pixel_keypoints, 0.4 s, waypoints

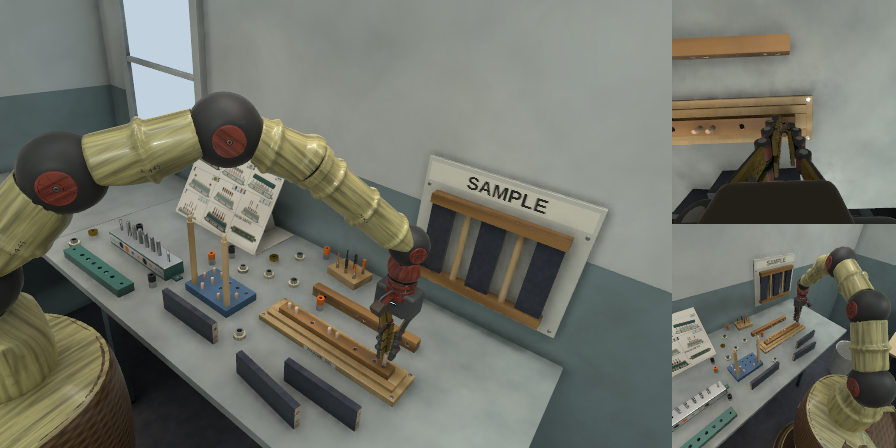R 118 284 1006, -9 87 48, 79 36 -50, 9. Base. Camera 812, 9 -87 -48

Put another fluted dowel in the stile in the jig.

R558628504547686503554693506 B500500500
